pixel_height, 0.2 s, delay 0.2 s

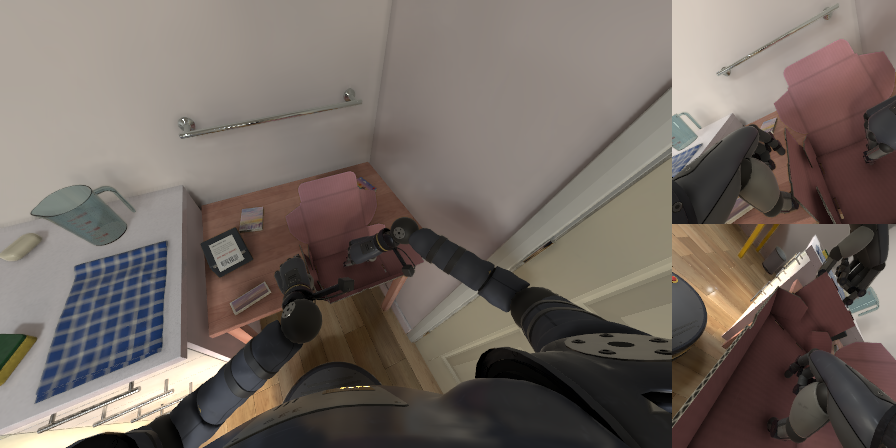R 74 675 366, -7 97 25, -97 0 -26, 41, tips 11 9 124, 13 87 125, 7 44 73, -10 41 64, -21 40 58. L -85 571 273, 6 94 35, 47 28 -84, 36, tips 14 -13 124, 15 -83 125, 6 -44 75, -10 -40 66, -21 -39 60. Base. Head -10 52. Camera 692, 0 79 62, 100 0 0

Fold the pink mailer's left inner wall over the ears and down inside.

R357264003498500499504t503497500i502502500m500500499r500500499l500500499 L319266115486515480498t503499500m500500500r500500500l500500500 B500500500
